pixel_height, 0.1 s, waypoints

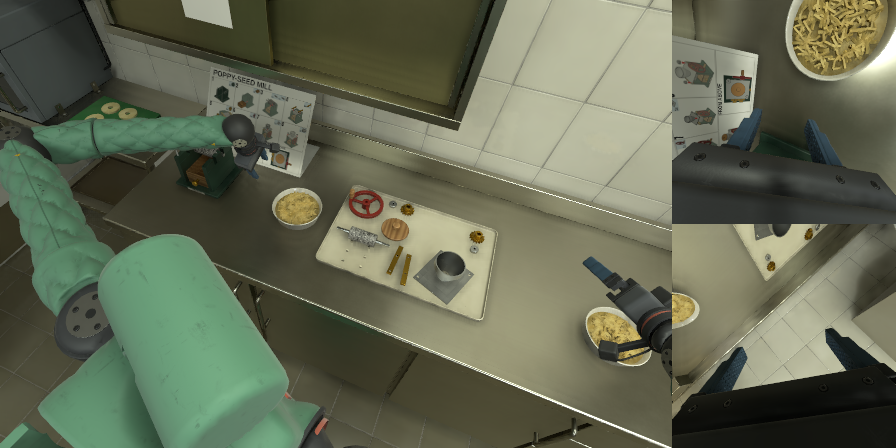R 544 585 338, 12 50 86, -78 -49 39, 110. L -206 841 890, 13 93 33, -36 36 -86, 60. Base. Camera 999, 4 79 62, 100 -5 0

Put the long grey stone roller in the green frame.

R611283414500500501500 L292183138496499501500 B500500501
